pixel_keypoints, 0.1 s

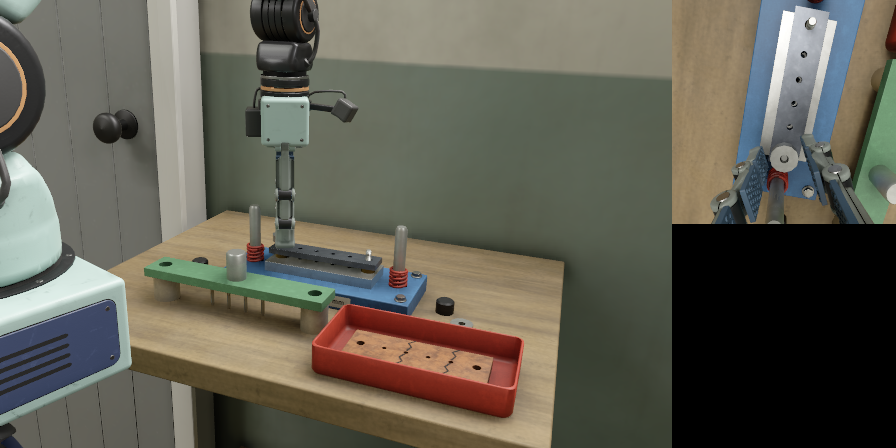R -71 4 845, -3 95 32, 9 32 -94, 39. Base. Camera 355, 3 -95 -31

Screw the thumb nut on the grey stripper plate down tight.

R447376502439494497458511507
